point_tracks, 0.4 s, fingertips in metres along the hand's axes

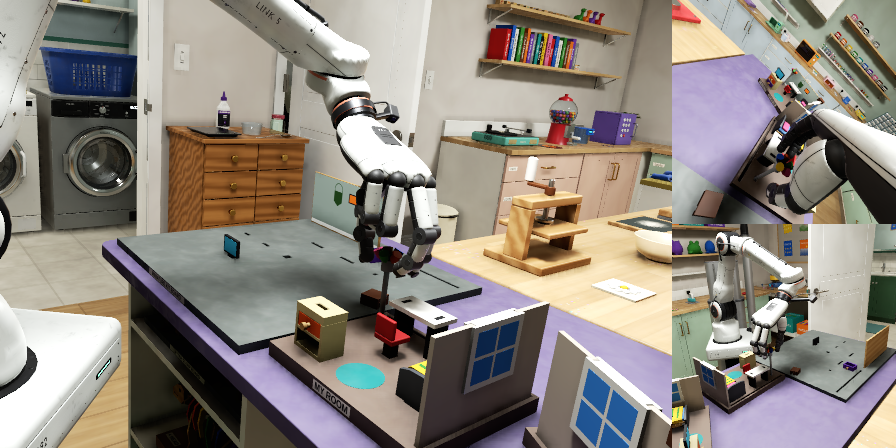R 72 45 814, -12 98 15, 64 19 -75, 58, tips 21 27 177, 33 106 178, 9 106 178, -14 58 92, -30 55 85. Base. Camera 378, 10 -96 -26
0: (397.6, 170.1, 0.795)
1: (367.3, 248.8, 0.843)
2: (406.2, 261.8, 0.785)
3 thumb: (0.021, 0.027, 0.177)
4 index: (0.033, 0.106, 0.178)
5 middle: (0.009, 0.106, 0.178)
6 ring: (-0.014, 0.058, 0.092)
7 little: (-0.030, 0.055, 0.085)
base: (0.000, 0.000, 0.000)

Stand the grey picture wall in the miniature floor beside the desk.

0: (399.9, 129.6, 0.799)
1: (372.2, 211.2, 0.840)
2: (406.8, 219.4, 0.794)
3 thumb: (0.021, 0.036, 0.177)
4 index: (0.033, 0.097, 0.178)
5 middle: (0.009, 0.098, 0.178)
6 ring: (-0.014, 0.057, 0.094)
